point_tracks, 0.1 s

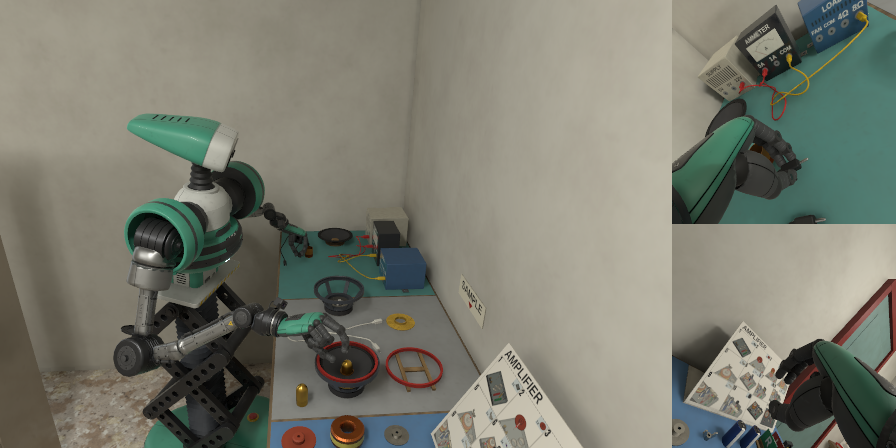R 3 284 1008, 67 73 -8, 66 -65 -38, 29, tips 15 25 124, 23 68 125, 6 69 126, -10 40 66, -21 39 59. L -152 119 1873, 5 94 34, -92 17 -35, 7, tips 15 -34 125, 24 -56 125, 6 -57 125, -10 -43 56, -22 -42 51. Base. Camera 886, 2 -92 -38
0: (300.3, 309.9, 1.018)
1: (329.1, 356.2, 1.018)
2: (343.6, 344.4, 0.999)
3: (0.015, 0.025, 0.124)
4: (0.023, 0.068, 0.125)
5: (0.006, 0.069, 0.126)
6: (-0.010, 0.040, 0.066)
7: (-0.021, 0.039, 0.059)
10: (296.1, 224.5, 1.832)
11: (295.2, 252.3, 1.869)
12: (301.4, 251.0, 1.878)
13: (0.015, -0.034, 0.125)
14: (0.024, -0.056, 0.125)
15: (0.006, -0.057, 0.125)
16: (-0.010, -0.043, 0.056)
17: (-0.022, -0.042, 0.051)
base: (0.000, 0.000, 0.000)

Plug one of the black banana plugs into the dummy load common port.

0: (300.4, 309.9, 1.019)
1: (329.1, 356.3, 1.018)
2: (343.7, 344.3, 0.999)
4: (0.023, 0.069, 0.125)
7: (-0.021, 0.039, 0.060)
10: (296.8, 215.7, 1.840)
11: (298.0, 244.3, 1.865)
12: (302.5, 243.4, 1.872)
13: (0.018, -0.062, 0.113)
14: (0.021, -0.043, 0.120)
15: (0.005, -0.046, 0.119)
17: (-0.021, -0.041, 0.052)
